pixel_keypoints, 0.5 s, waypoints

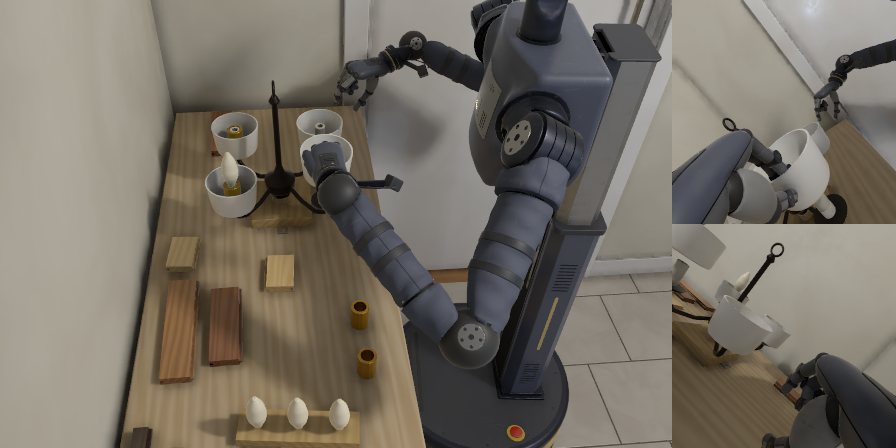R 28 -308 1668, -48 77 42, -77 -14 -63, 32, tips 15 14 124, 15 79 126, 6 44 74, -10 40 66, -21 39 60. L -13 -100 1309, -9 25 96, 15 96 -24, 0, tips 15 -38 124, 24 -52 126, 7 -52 125, -10 -43 56, -22 -42 50. Base. Camera 1894, 0 -72 -69

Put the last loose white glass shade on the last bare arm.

R534258500t500500500i500500500m500500500r500500500l500500500 L497401505492439505491425505t503482493i499506498m499508496r500500500l500500500 B500500500
